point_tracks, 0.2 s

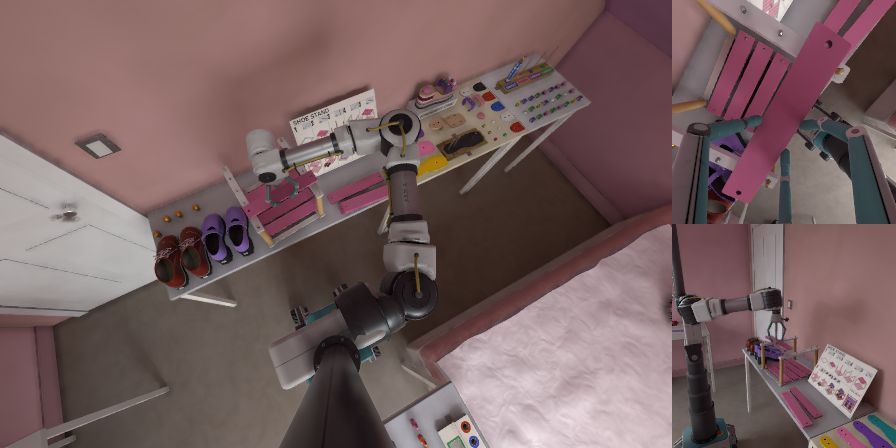R -203 -108 1002, 1 36 93, 54 78 -31, 59, tips 0 -44 200, 26 18 199, -26 17 199. Base. Camera 1172, 0 -36 -93
0: (274.5, 178.1, 0.890)
1: (276.5, 186.9, 1.014)
2: (286.5, 202.4, 0.989)
3: (0.000, -0.044, 0.200)
4: (0.026, 0.018, 0.199)
5: (-0.026, 0.017, 0.199)
base: (0.000, 0.000, 0.000)

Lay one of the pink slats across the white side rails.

0: (274.8, 181.4, 0.908)
1: (277.4, 190.9, 1.030)
2: (285.5, 203.3, 1.011)
3: (0.000, -0.025, 0.197)
4: (0.027, 0.007, 0.198)
5: (-0.027, 0.007, 0.198)
